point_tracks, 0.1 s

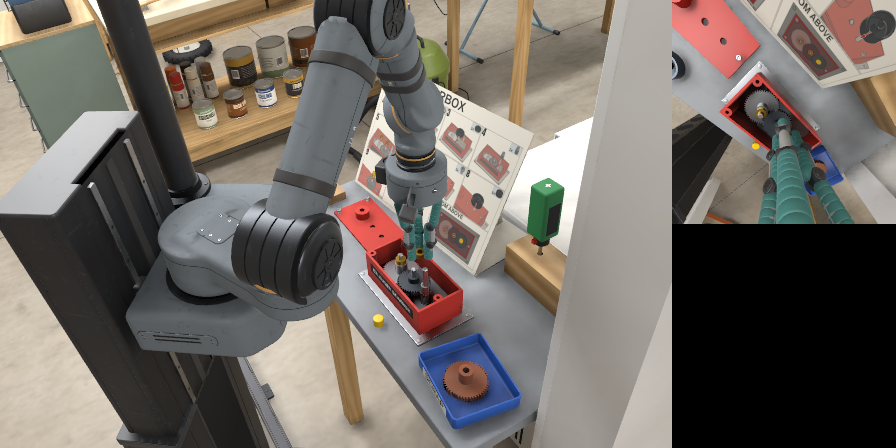R 154 48 1084, 12 76 64, 88 -39 29, 18. Base. Camera 1722, -11 -76 -64
0: (416.6, 197.8, 1.007)
1: (410.1, 253.2, 1.079)
2: (427.5, 244.9, 1.090)
base: (0.000, 0.000, 0.000)

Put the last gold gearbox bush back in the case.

0: (411.1, 205.7, 1.007)
1: (408.6, 258.8, 1.081)
2: (417.9, 254.5, 1.087)
